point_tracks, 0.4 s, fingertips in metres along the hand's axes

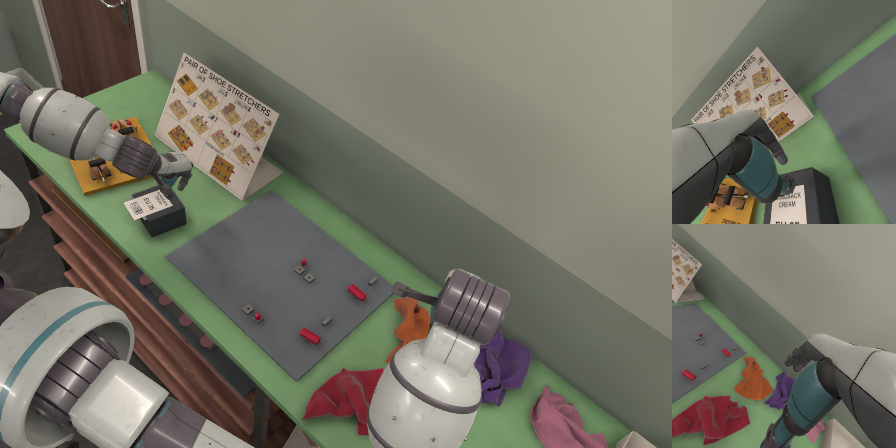R 191 179 1015, -13 66 74, 46 -62 63, 119, tips 21 -14 152, 30 130 154, 6 130 155. L -455 -97 1604, -24 54 81, -56 60 -57, 9, tips 22 -37 153, 23 -79 155, 9 -54 93. Base. Camera 1303, 13 -66 -74
0: (461.1, 283.7, 0.927)
1: (427.7, 352.4, 0.971)
2: (454.6, 295.6, 1.059)
3 thumb: (0.021, -0.014, 0.152)
4 index: (0.030, 0.130, 0.154)
5 middle: (0.006, 0.130, 0.155)
10: (174.6, 161.9, 1.507)
11: (170.3, 191.5, 1.596)
12: (177.7, 185.6, 1.612)
13 thumb: (0.022, -0.037, 0.153)
14 index: (0.023, -0.079, 0.155)
15 middle: (0.009, -0.054, 0.093)
base: (0.000, 0.000, 0.000)

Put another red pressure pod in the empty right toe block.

0: (461.2, 284.0, 0.927)
1: (427.8, 352.7, 0.971)
2: (454.6, 295.9, 1.060)
10: (196.7, 189.4, 1.459)
11: (189.6, 216.6, 1.549)
12: (197.6, 210.6, 1.566)
13 thumb: (0.021, -0.037, 0.154)
